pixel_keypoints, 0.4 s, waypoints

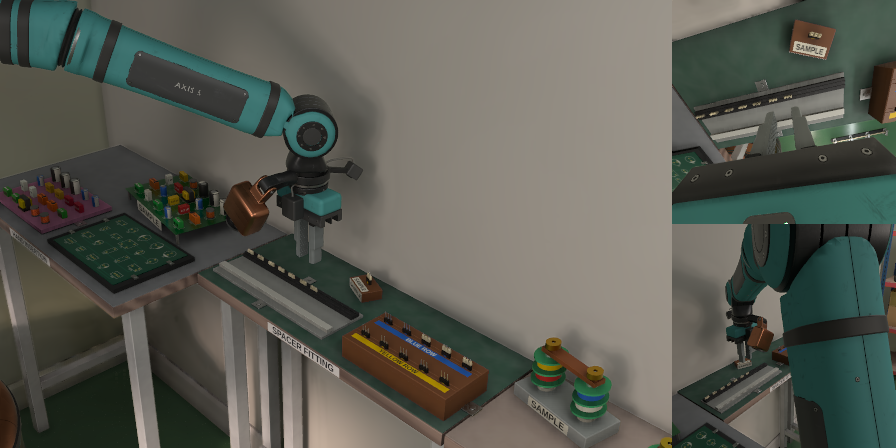R -46 47 1378, -1 89 45, 68 34 -65, 22. Base. Camera 764, 1 -89 -46

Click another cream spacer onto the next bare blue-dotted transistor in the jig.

R431437560426523558440535559 B500500500
